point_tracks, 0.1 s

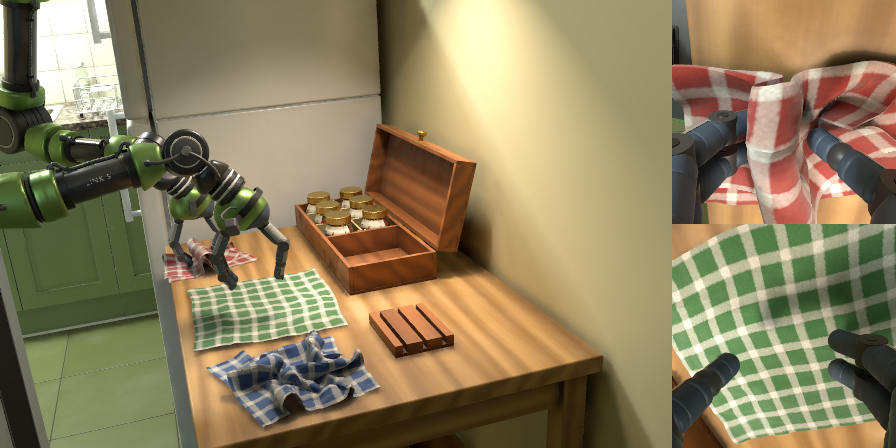R -138 86 1138, 15 93 33, -99 15 2, 63, tips 0 -41 145, 12 39 147, -12 39 147. L -289 67 1410, 6 94 33, 96 -15 25, 29, tips 0 25 145, 12 -21 146, -12 -21 146. Base. Camera 522, -7 -94 -33
0: (239.9, 207.2, 1.099)
1: (277.7, 269.9, 1.137)
2: (229.8, 277.1, 1.139)
3: (0.000, -0.041, 0.145)
4: (0.012, 0.039, 0.147)
5: (-0.012, 0.039, 0.147)
10: (190.2, 200.7, 1.371)
11: (209.6, 253.0, 1.416)
12: (186.1, 256.9, 1.404)
13: (0.000, 0.025, 0.145)
14: (0.012, -0.021, 0.146)
15: (-0.012, -0.021, 0.146)
base: (0.000, 0.000, 0.000)

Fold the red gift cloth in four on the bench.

0: (239.9, 207.2, 1.099)
1: (277.8, 269.8, 1.137)
2: (229.6, 277.1, 1.139)
3: (0.000, -0.040, 0.145)
10: (184.4, 202.5, 1.369)
11: (204.0, 254.9, 1.415)
12: (180.0, 258.7, 1.402)
13: (0.000, 0.024, 0.145)
14: (0.012, -0.022, 0.147)
15: (-0.012, -0.022, 0.146)
